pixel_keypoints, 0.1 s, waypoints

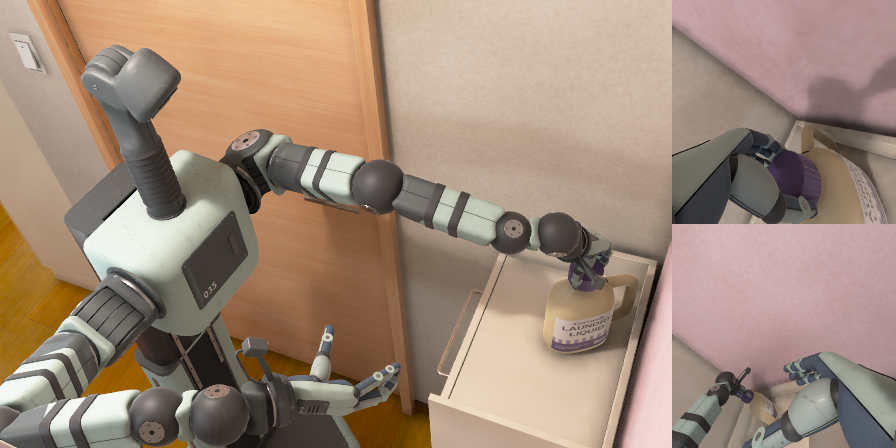R 33 166 965, 49 -56 67, 85 48 -22, 81, tips 13 -10 103, 18 89 104, 3 90 105, -11 90 102. L 451 87 1323, 14 67 73, -74 55 -37, 50, tips 12 -5 104, 18 -66 105, 3 -68 105, -10 -63 102. Camera 1284, -13 -67 -73

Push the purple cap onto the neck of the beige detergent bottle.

R478789500492660500558720500 L756511505733582514763573494t502464493i499520496m500511497r500503499
